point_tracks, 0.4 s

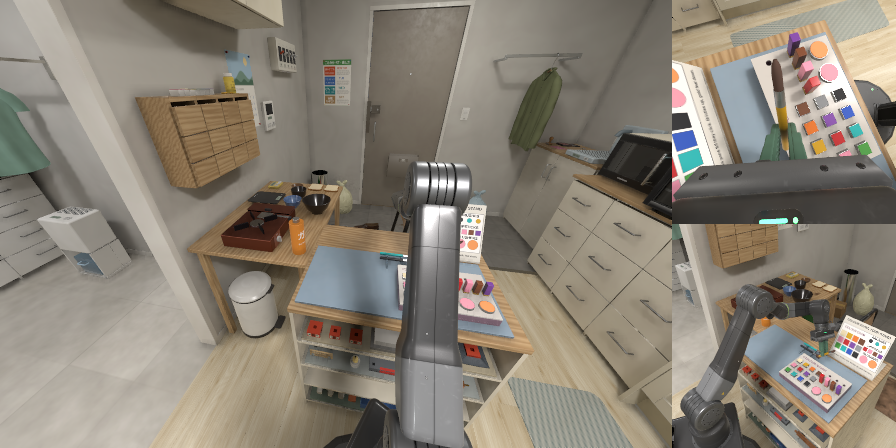R 366 101 807, 34 91 22, -47 37 -80, 11. Base. Camera 639, 0 -85 -52
0: (428.3, 220.6, 0.781)
1: (437.2, 249.2, 0.819)
2: (436.2, 253.2, 0.794)
base: (0.000, 0.000, 0.000)

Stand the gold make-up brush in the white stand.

0: (441.9, 233.4, 0.799)
1: (466.4, 258.6, 0.789)
2: (465.2, 261.4, 0.775)
